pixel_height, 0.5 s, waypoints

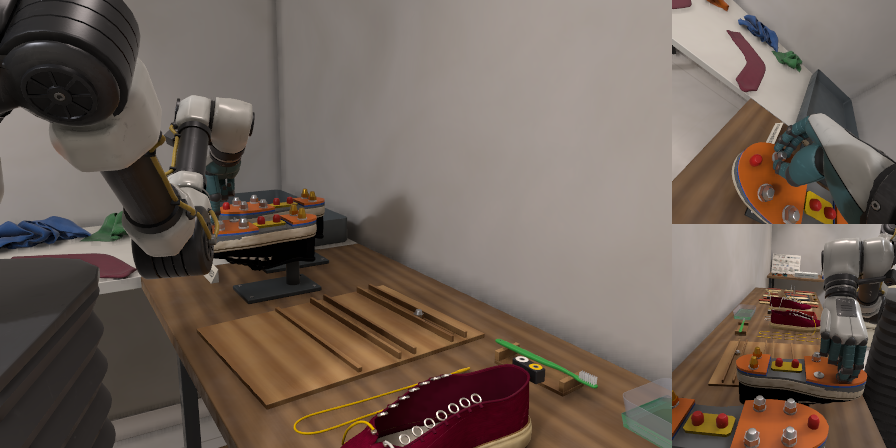R -250 249 1092, -1 100 0, -48 0 88, 9, tips 15 35 124, 25 60 125, 6 59 124, -9 40 61, -21 40 55. Base. Camera 418, 0 24 97, 100 1 0

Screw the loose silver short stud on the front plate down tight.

R212215170500625499491t502520492i497489496m500493497r500500496l500501497 B500500500
